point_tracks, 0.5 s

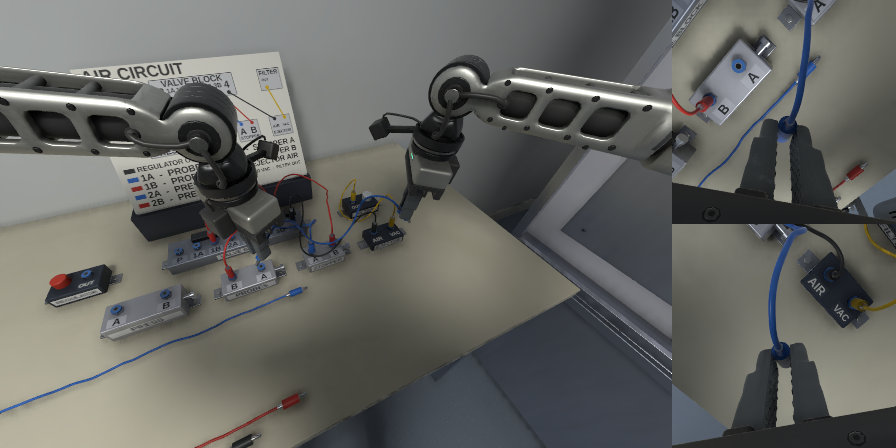R 130 -27 457, -11 68 72, 14 -71 69, 12. L -125 40 402, 3 67 74, 81 42 -42, 12. Base. Head 0 45. Camera 476, 0 -71 -71
0: (430.4, 150.0, 0.371)
1: (405.7, 214.0, 0.446)
2: (404.7, 202.6, 0.468)
10: (232.8, 190.7, 0.313)
11: (264.5, 252.1, 0.395)
12: (251.3, 243.2, 0.409)
base: (0.000, 0.000, 0.000)
head: (0.001, 0.786)

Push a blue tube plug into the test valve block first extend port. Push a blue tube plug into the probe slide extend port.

0: (363.3, 167.0, 0.334)
1: (322.9, 214.5, 0.419)
2: (328.2, 207.4, 0.432)
10: (135.3, 186.3, 0.297)
11: (206.0, 222.0, 0.406)
12: (196.3, 219.1, 0.411)
